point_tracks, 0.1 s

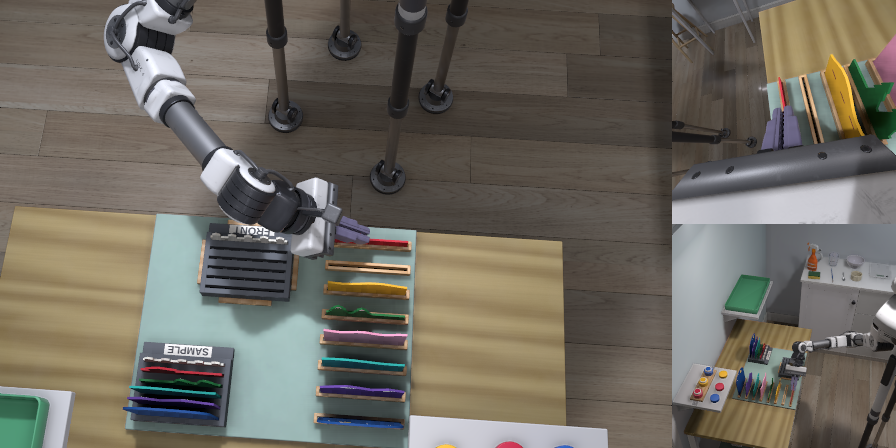R 38 17 1223, 73 26 64, -7 95 -30, 3. Base. Camera 1234, 0 -31 -95
0: (301.7, 213.8, 1.147)
1: (359.6, 226.8, 1.227)
2: (358.8, 240.8, 1.220)
base: (0.000, 0.000, 0.000)

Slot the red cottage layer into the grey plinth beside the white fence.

0: (301.6, 213.1, 1.144)
1: (359.6, 227.2, 1.224)
2: (358.8, 239.4, 1.218)
